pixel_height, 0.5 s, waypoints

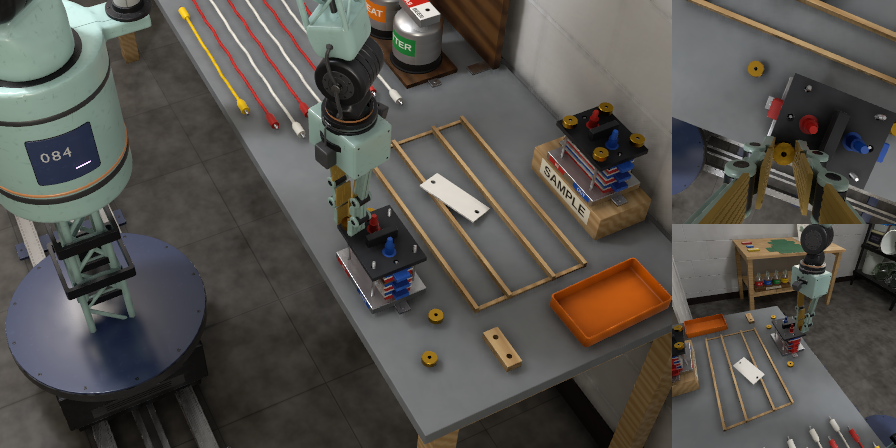R 13 1293 1144, 0 100 0, 64 0 -77, 24. Base. Camera 1428, -1 75 66, 100 1 0

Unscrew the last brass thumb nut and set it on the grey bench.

R349209156500506500491 B500500500
